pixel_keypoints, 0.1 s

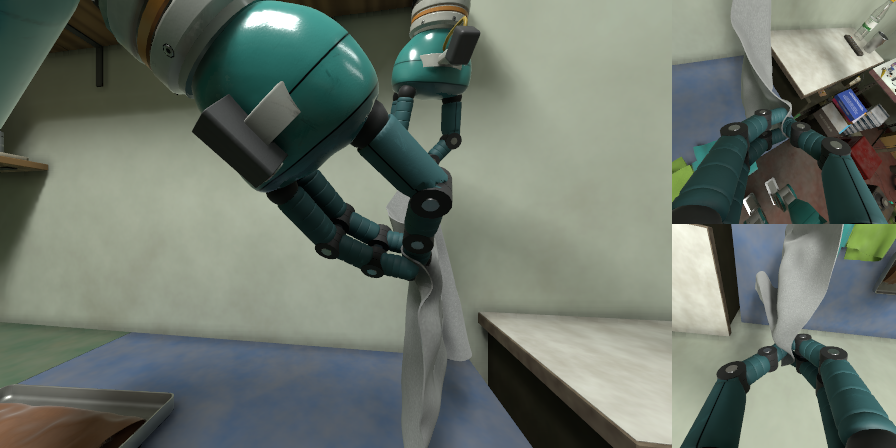R 108 -71 316, -4 95 31, -100 -2 -6, 0, tips 0 -4 145, 12 1 145, -12 5 149. L 49 18 166, 65 63 41, 70 -29 -66, 0, tips 0 4 146, 12 -4 148, -12 -2 145. Base. Head 9 0. Camera 1117, 0 -100 0

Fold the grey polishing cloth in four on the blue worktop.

R595275510591428502572427503t500520488i500486493m500479488 L467260400596524448567533443t500478487i500519490m500513494 B500500500 E500501
